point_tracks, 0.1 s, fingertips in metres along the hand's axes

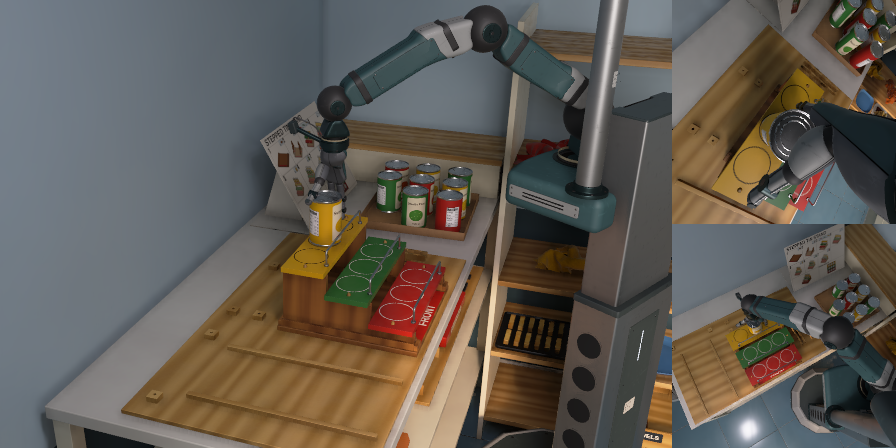R -33 -35 1808, -27 95 -17, 35 26 90, 96, tips 20 -14 122, 26 142 99, 4 146 109. Base. Camera 969, 1 -91 -41
0: (334.7, 157.0, 1.828)
1: (310.6, 200.2, 1.756)
2: (329.6, 214.4, 1.861)
3 thumb: (0.020, -0.014, 0.122)
4 index: (0.026, 0.142, 0.099)
5 middle: (0.004, 0.146, 0.109)
base: (0.000, 0.000, 0.000)

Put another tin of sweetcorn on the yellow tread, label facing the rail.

0: (334.7, 156.4, 1.828)
1: (310.6, 199.6, 1.755)
2: (329.5, 213.8, 1.860)
4 index: (0.026, 0.141, 0.099)
